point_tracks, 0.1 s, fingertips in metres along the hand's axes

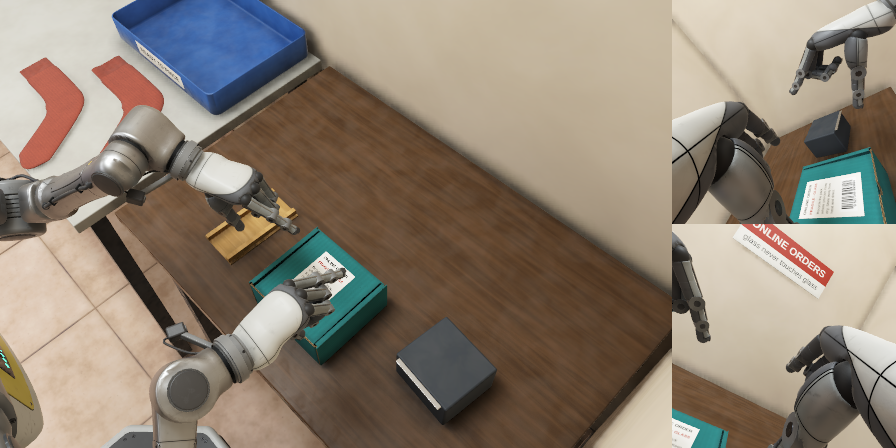R -28 114 909, 54 0 84, 55 -75 -36, 71, tips 9 -10 133, 17 108 136, 7 47 80, -11 43 71. L -118 7 1004, 46 63 63, -81 1 59, 73, tips 9 10 133, 16 -112 134, 7 -47 80, -11 -43 71. Base. Camera 1022, -7 -57 -82
0: (263.2, 310.6, 0.808)
1: (299.3, 322.5, 0.925)
2: (332.9, 278.5, 0.893)
3 thumb: (0.009, -0.010, 0.133)
4 index: (0.017, 0.108, 0.136)
5 middle: (0.007, 0.047, 0.080)
6 ring: (-0.011, 0.043, 0.071)
10: (219.5, 177.3, 0.929)
11: (241.4, 227.2, 1.032)
12: (284.2, 227.2, 0.977)
13 thumb: (0.009, 0.010, 0.133)
14 index: (0.016, -0.112, 0.134)
15 middle: (0.007, -0.047, 0.080)
16 ring: (-0.011, -0.043, 0.071)
base: (0.000, 0.000, 0.000)

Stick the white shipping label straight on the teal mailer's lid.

done
